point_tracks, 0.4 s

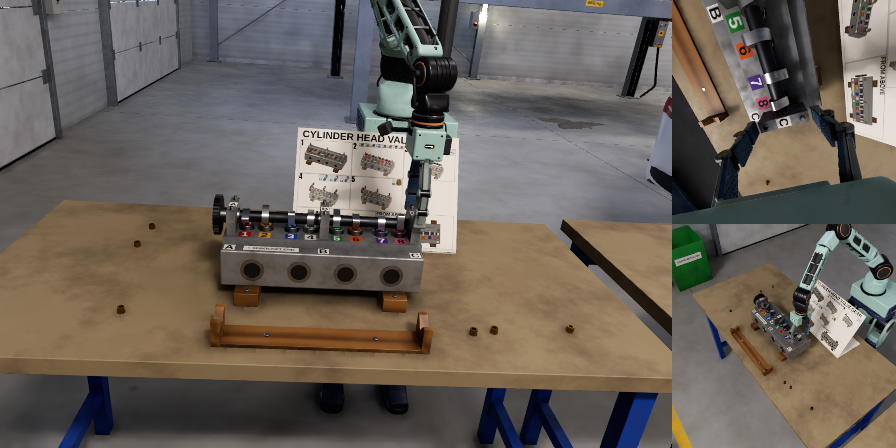R 166 -27 1121, -7 92 39, -3 -39 92, 91. Base. Camera 1387, 7 -92 -39
0: (421.7, 154.9, 1.074)
1: (418.8, 220.6, 1.070)
2: (409.7, 200.8, 1.172)
base: (0.000, 0.000, 0.000)

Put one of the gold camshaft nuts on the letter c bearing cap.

0: (425.2, 140.6, 1.061)
1: (422.9, 207.1, 1.057)
2: (412.3, 188.2, 1.159)
